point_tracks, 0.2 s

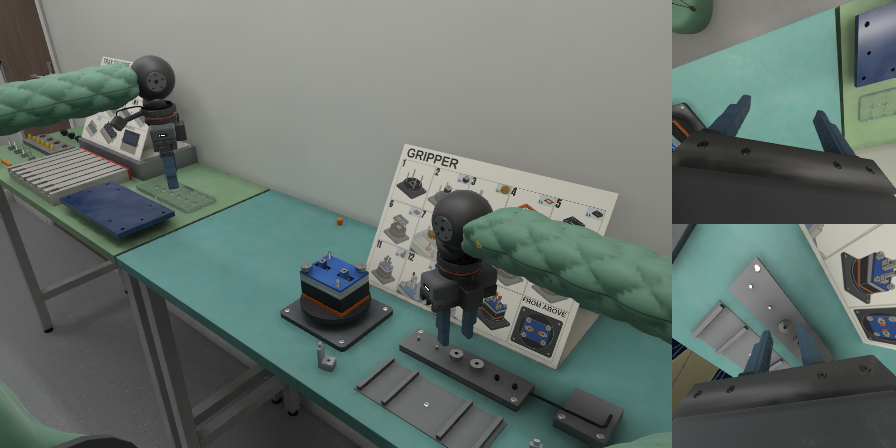R 195 178 876, 5 89 46, 93 -21 29, 34. L -356 -107 1169, 5 89 46, -29 -43 86, 88. Camera 1487, -5 -89 -46
0: (458.3, 270.2, 0.821)
1: (439.9, 336.8, 0.868)
2: (468.7, 327.9, 0.884)
10: (160.3, 120.3, 1.114)
11: (170.7, 165.7, 1.215)
12: (172.1, 183.0, 1.123)

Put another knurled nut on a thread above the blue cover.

0: (460.3, 273.3, 0.820)
1: (442.3, 340.5, 0.866)
2: (469.9, 330.4, 0.885)
10: (160.2, 119.4, 1.114)
11: (170.7, 164.9, 1.215)
12: (172.1, 182.2, 1.123)
